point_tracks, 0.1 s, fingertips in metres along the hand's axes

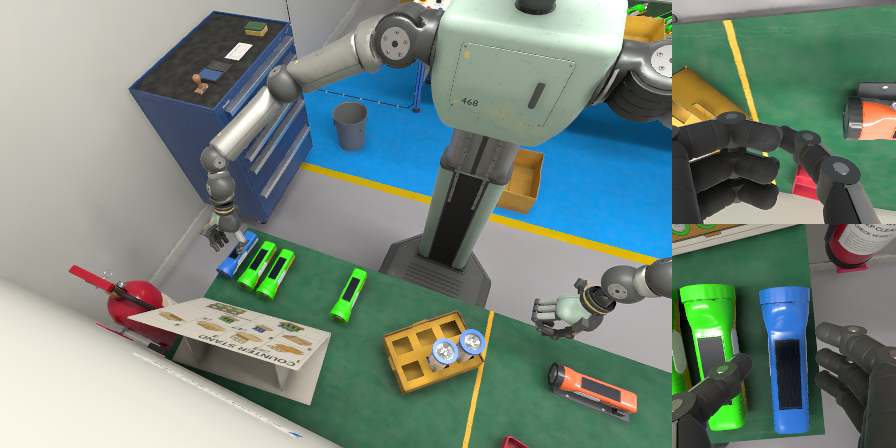R -345 74 1144, -8 78 62, -90 -32 29, 52, tips 0 -36 145, 23 34 147, 0 34 146, -23 34 146. L 529 269 881, -22 63 74, 83 52 -19, 0, tips 0 1 145, 23 -11 109, 0 -11 108, -23 -10 108. Base. Camera 1872, -8 -54 -84
0: (224.7, 216.6, 1.069)
1: (238.2, 249.6, 1.133)
2: (220.1, 242.2, 1.154)
3 thumb: (0.000, -0.036, 0.145)
4 index: (0.023, 0.034, 0.147)
5 middle: (0.000, 0.034, 0.146)
6 ring: (-0.023, 0.034, 0.146)
10: (581.8, 308.8, 0.792)
11: (549.9, 332.7, 0.879)
12: (542.3, 328.1, 0.883)
13 thumb: (0.000, 0.001, 0.145)
14 index: (0.023, -0.011, 0.109)
15 middle: (0.000, -0.011, 0.108)
16 ring: (-0.023, -0.010, 0.108)
base: (0.000, 0.000, 0.000)

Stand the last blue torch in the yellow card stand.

0: (224.5, 217.4, 1.070)
1: (238.2, 250.1, 1.135)
2: (220.1, 242.6, 1.155)
10: (581.8, 308.9, 0.792)
11: (549.9, 332.8, 0.879)
12: (542.2, 328.1, 0.883)
13 thumb: (0.000, 0.000, 0.146)
14 index: (0.023, -0.011, 0.108)
16 ring: (-0.023, -0.011, 0.108)
